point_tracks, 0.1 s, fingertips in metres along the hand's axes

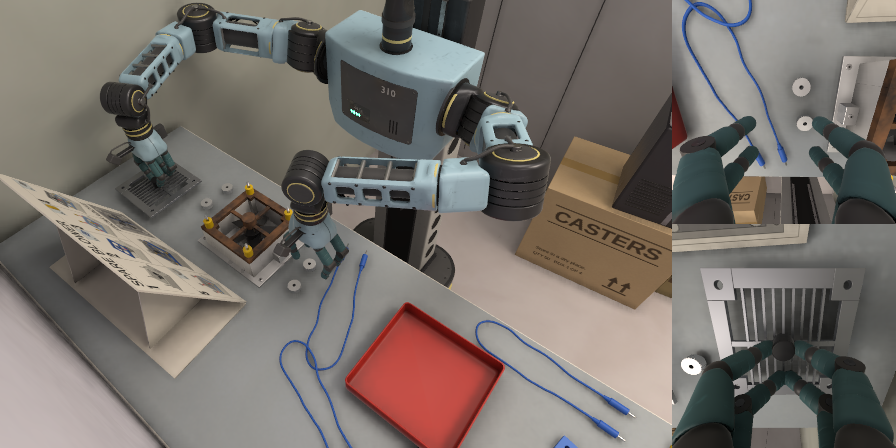R -427 -119 1081, 4 62 78, -78 -47 42, 17, tips 19 -17 130, 19 16 131, -19 6 130, -19 -4 130. L -39 65 870, 3 63 78, -78 -47 41, 57, tips 19 37 131, 19 -37 131, -19 -37 131, -19 37 131. Base. Camera 806, -3 -62 -78
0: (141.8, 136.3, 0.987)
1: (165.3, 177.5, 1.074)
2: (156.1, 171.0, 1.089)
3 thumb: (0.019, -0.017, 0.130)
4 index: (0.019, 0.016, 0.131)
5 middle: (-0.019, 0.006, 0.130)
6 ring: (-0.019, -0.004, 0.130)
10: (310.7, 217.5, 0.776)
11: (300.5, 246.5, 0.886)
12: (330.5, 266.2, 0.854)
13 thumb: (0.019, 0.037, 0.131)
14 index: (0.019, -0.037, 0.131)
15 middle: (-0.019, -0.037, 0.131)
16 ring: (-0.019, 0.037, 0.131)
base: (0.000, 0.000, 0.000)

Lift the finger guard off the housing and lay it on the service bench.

0: (146.5, 144.8, 1.007)
1: (167.1, 183.4, 1.096)
2: (161.5, 179.5, 1.105)
3 thumb: (0.019, 0.002, 0.122)
4 index: (0.019, -0.015, 0.114)
5 middle: (-0.019, -0.022, 0.112)
6 ring: (-0.019, 0.024, 0.111)
10: (310.9, 217.4, 0.776)
11: (300.7, 246.4, 0.886)
12: (330.8, 266.2, 0.854)
15 middle: (-0.019, -0.036, 0.131)
